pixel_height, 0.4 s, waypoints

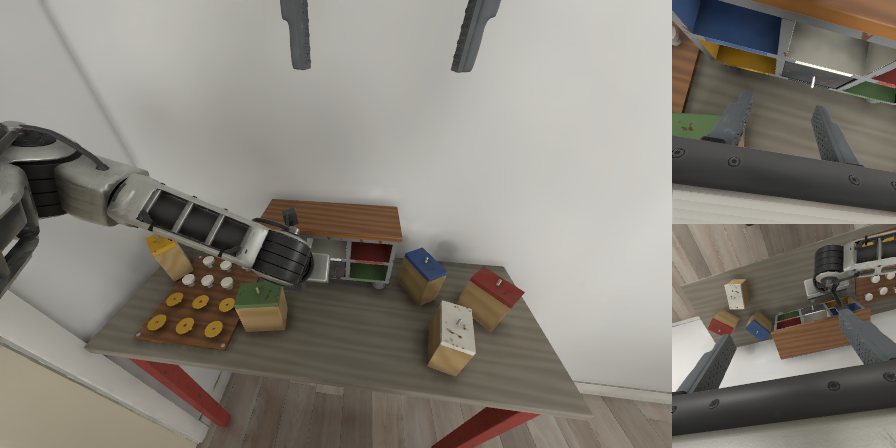R 33 4 213, 0 100 0, -99 0 16, 110. L -66 392 332, 2 82 58, 100 3 -9, 63. Base. Camera 530, 0 62 79, 100 0 0

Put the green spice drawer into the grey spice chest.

R378050526500500500500 L259276158438486498543 B500500500
